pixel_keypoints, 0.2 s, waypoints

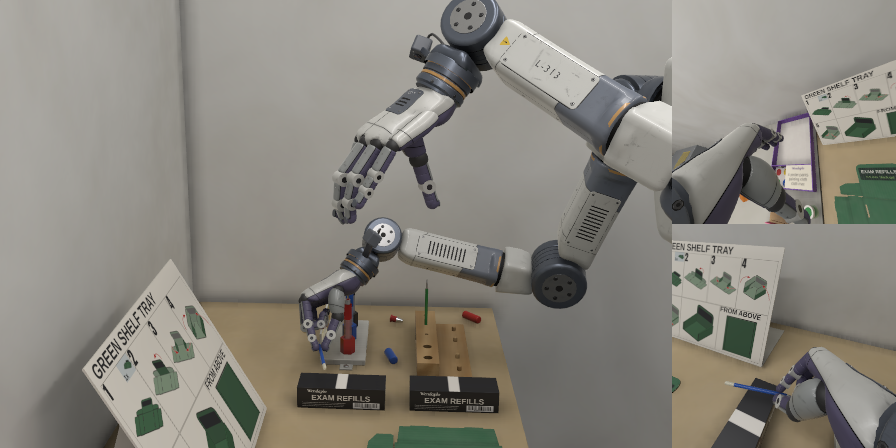R -29 206 1592, -3 95 -30, -100 -3 2, 0, tips 15 38 124, 17 54 126, 6 43 67, -10 41 60, -22 40 55. L 60 -23 1066, 0 96 27, 92 -11 38, 96, tips 15 12 123, 21 -106 124, 4 -106 125, -13 -107 122, -28 -104 102. Base. Camera 718, 0 -96 -27

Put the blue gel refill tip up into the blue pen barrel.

R485568498488670499477669499t501504499i500495498m500500500r500500500l500500499 B500500500
